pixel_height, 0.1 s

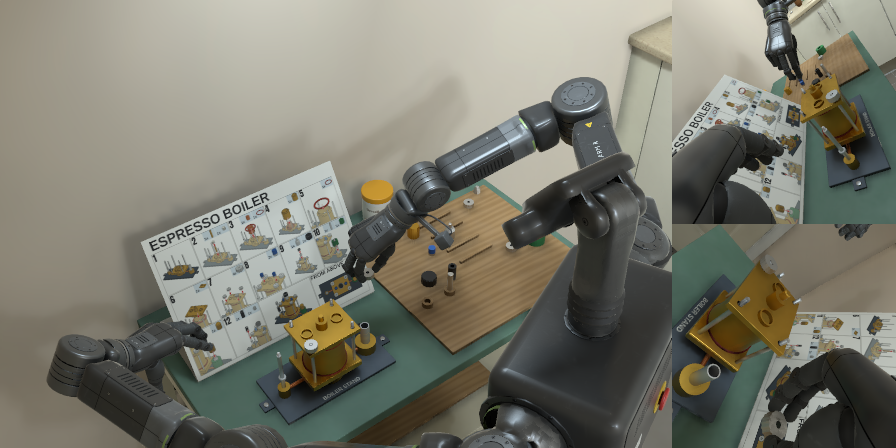R 0 1123 1128, -13 96 24, -89 0 -47, 18, tips 15 31 124, 24 64 126, 6 64 124, -10 43 56, -22 42 51. L -318 1073 857, 19 96 21, -61 28 -74, 96, tips 15 12 123, 21 -106 124, 4 -106 125, -13 -107 122, -28 -104 102. Base. Camera 1281, -4 66 75, 100 6 0

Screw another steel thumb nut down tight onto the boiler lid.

R348276177500504501485t502509498i499492497m500499499r500500500l500500500 L182370208 B500500500
